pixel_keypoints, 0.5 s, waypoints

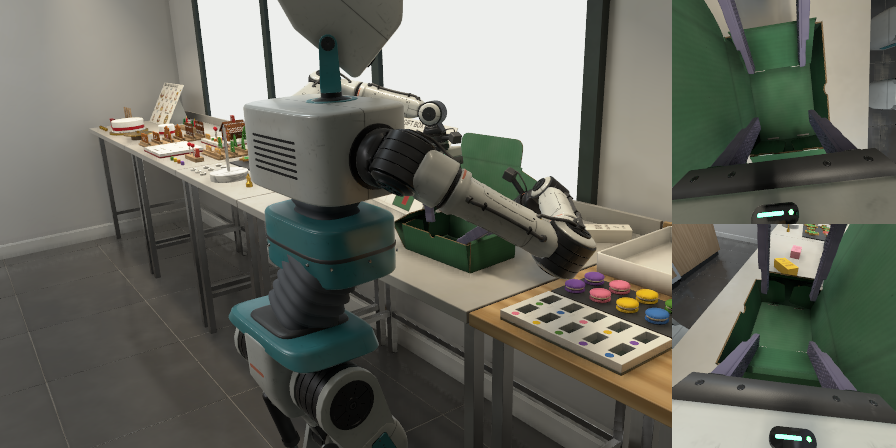R 350 34 1558, -42 38 83, 83 -22 52, 90. L 283 -29 1634, 15 97 18, -82 22 -53, 90. Base. Camera 582, -6 -95 -30

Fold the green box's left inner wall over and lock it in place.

R670499502623535501654520501 L601406499591481499622467499 B500500500
